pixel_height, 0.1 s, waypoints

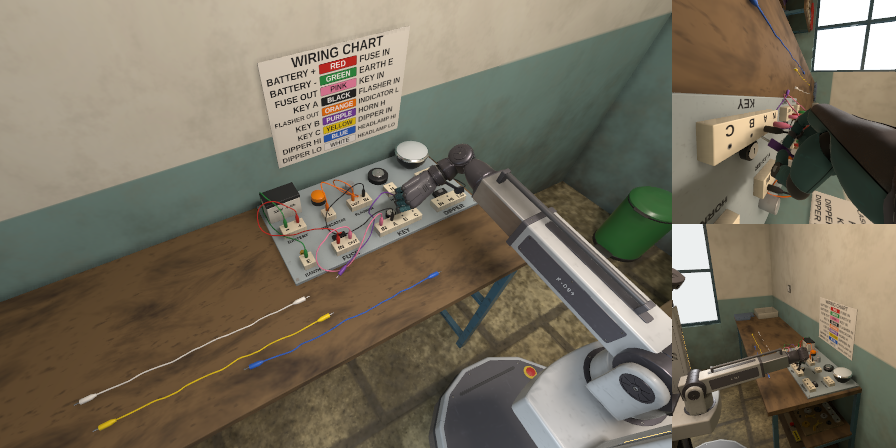R 164 760 728, -61 69 39, -54 0 -84, 0, tips 19 37 104, 20 57 103, 7 32 70, -8 29 64, -17 31 56. Base. Camera 841, -2 76 65, 100 3 0

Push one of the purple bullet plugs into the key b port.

R395202079t500505497i501496498m500500500r500500499l501500501 B500500500
